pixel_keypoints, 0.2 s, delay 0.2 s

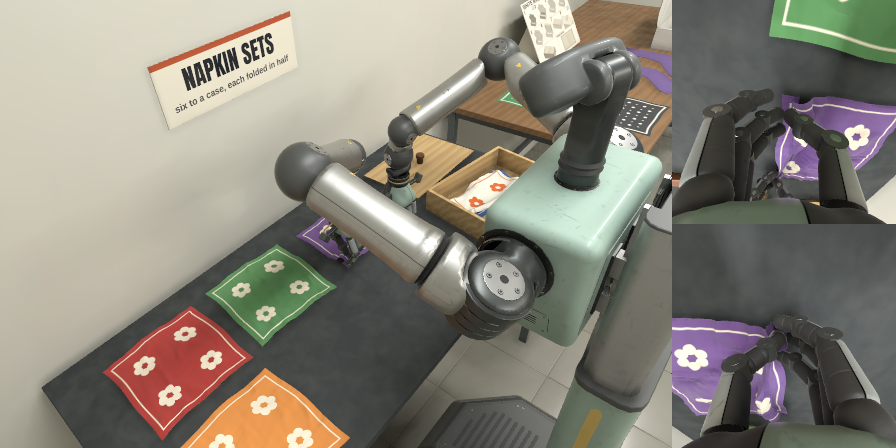R 182 -3 1396, 8 76 64, 74 39 -56, 0, tips 0 -7 145, 23 -1 144, 0 9 148, -23 -6 144. L 33 74 1273, 8 76 65, -74 -39 55, 0, tips 0 8 144, 23 -20 147, 0 -7 148, -23 -3 146. Base. Camera 934, -9 -76 -64

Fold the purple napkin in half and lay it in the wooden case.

R561448500557494502565500498t500496499i500505501m500503499r500503500 L508489500t500502501i500508500m500504498r500500500 B500500500
